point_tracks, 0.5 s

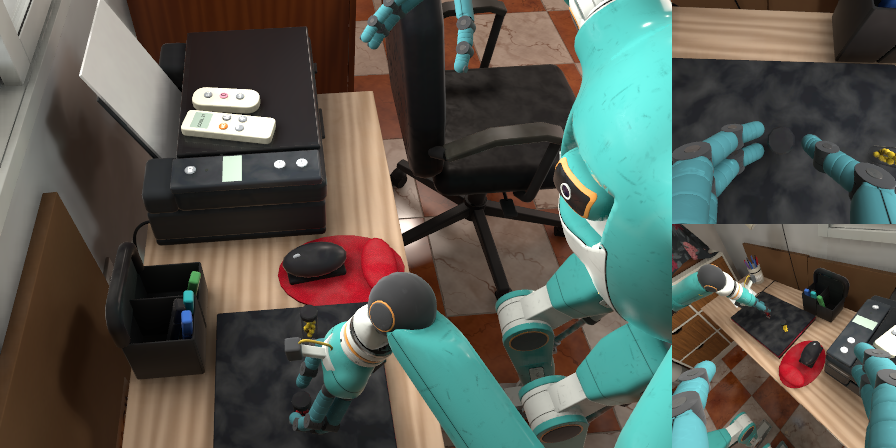R 107 -238 886, -42 91 5, -76 -38 53, 126, tips 0 -75 146, 12 74 147, -12 74 147. L -39 224 844, -46 59 66, -6 -77 64, 35, tips 0 25 146, 12 -27 147, -12 -27 147. Camera 883, 0 -64 -77
0: (452.2, -35.9, 0.880)
1: (460.9, 60.0, 0.847)
2: (371.9, 34.6, 0.925)
3: (0.000, -0.075, 0.146)
4: (0.012, 0.074, 0.147)
5: (-0.012, 0.074, 0.147)
10: (349.1, 354.5, 0.765)
11: (303.8, 377.1, 0.862)
12: (305.2, 417.1, 0.827)
13: (0.000, 0.025, 0.146)
14: (0.012, -0.027, 0.147)
15: (-0.012, -0.027, 0.147)

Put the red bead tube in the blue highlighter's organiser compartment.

0: (452.2, -35.8, 0.880)
1: (460.9, 60.0, 0.847)
2: (371.9, 34.6, 0.925)
10: (349.0, 355.1, 0.766)
11: (303.9, 384.3, 0.857)
12: (304.9, 410.3, 0.834)
13: (0.000, 0.014, 0.146)
14: (0.012, -0.017, 0.147)
15: (-0.012, -0.017, 0.147)
